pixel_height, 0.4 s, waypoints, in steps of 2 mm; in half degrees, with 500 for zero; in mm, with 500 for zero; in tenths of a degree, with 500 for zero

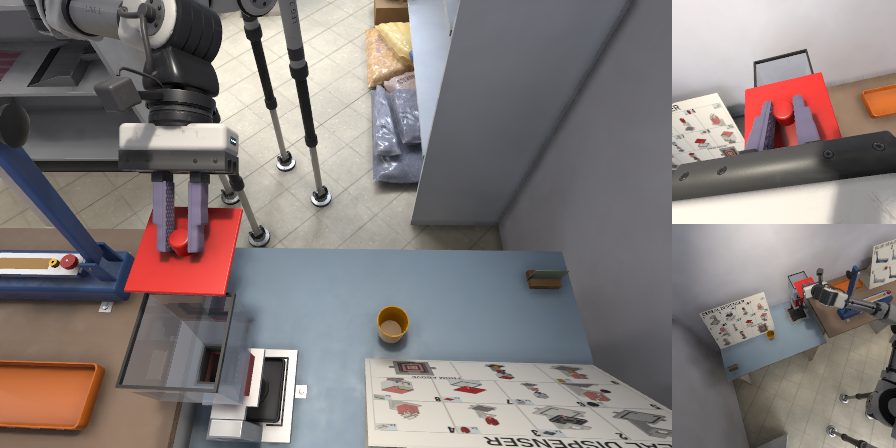R -184 364 202, -4 54 -84, -100 -1 5, 22. Base. Camera 1525, -4 86 51, 100 5 0

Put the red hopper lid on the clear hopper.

R165305578501500499478 B500500500
